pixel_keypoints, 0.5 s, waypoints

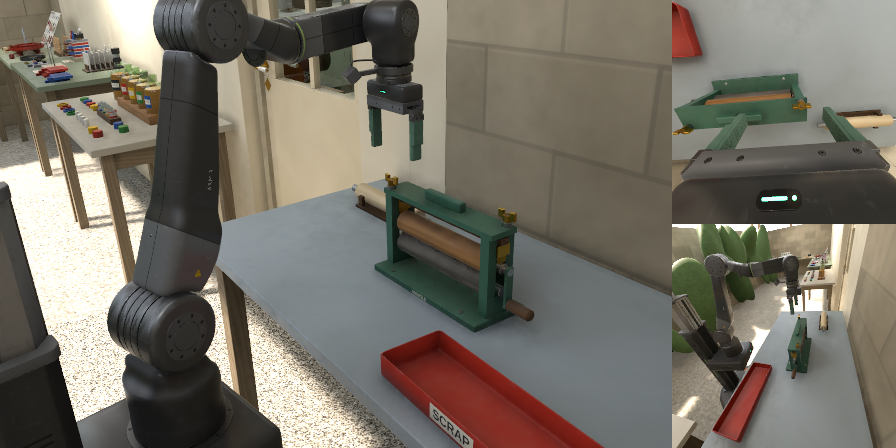R 111 -145 1197, 6 92 40, -53 -31 79, 110. Base. Camera 619, -6 -92 -40

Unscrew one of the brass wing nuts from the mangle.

R556300515564404524549385505
